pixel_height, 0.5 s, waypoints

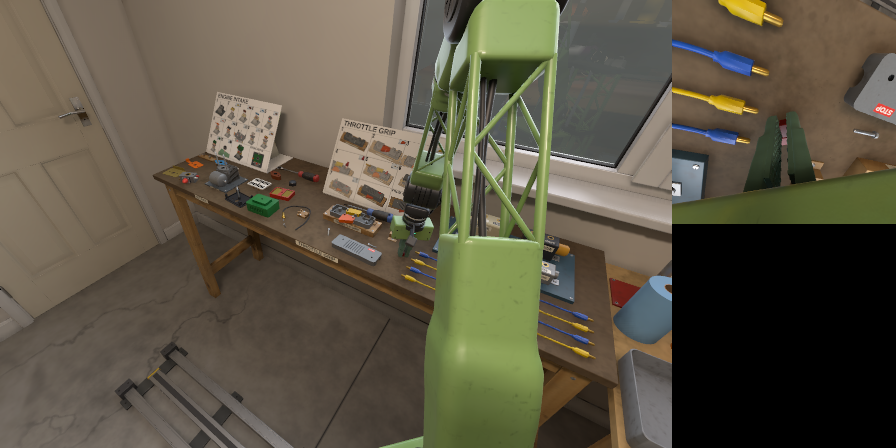R 208 652 673, -9 100 0, -100 -9 -1, 9. Head -12 38. Camera 652, 0 61 79, 100 0 0

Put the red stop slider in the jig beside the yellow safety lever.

R395239034508440498498 E499500
